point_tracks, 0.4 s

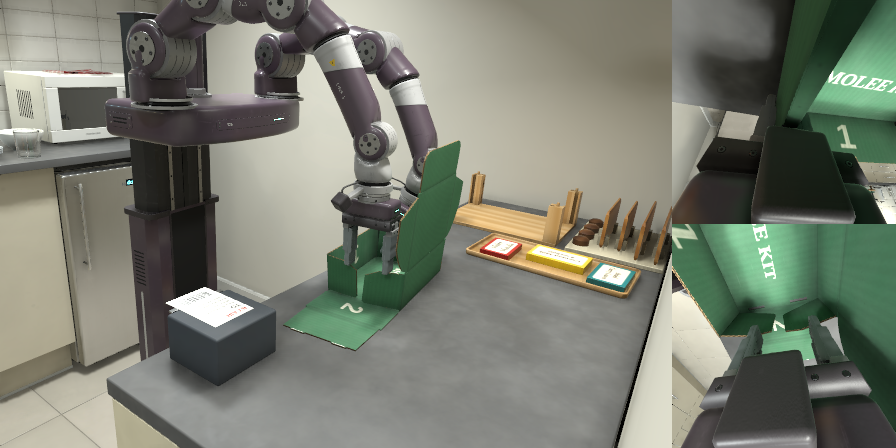R 61 70 933, -4 95 31, 87 18 -47, 67. L 127 59 1170, -35 85 40, -49 20 -85, 24. Base. Camera 443, 5 -95 -31
0: (371.3, 198.5, 0.897)
1: (347.0, 255.7, 0.954)
2: (389.0, 265.9, 0.913)
10: (410.4, 204.0, 1.122)
11: (385.5, 250.6, 1.151)
12: (392.9, 246.1, 1.188)
base: (0.000, 0.000, 0.000)

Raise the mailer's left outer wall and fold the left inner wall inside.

0: (369.4, 205.1, 0.902)
1: (344.2, 260.9, 0.960)
2: (386.2, 272.2, 0.919)
10: (413.3, 204.4, 1.121)
11: (388.0, 248.8, 1.160)
12: (392.9, 245.5, 1.185)
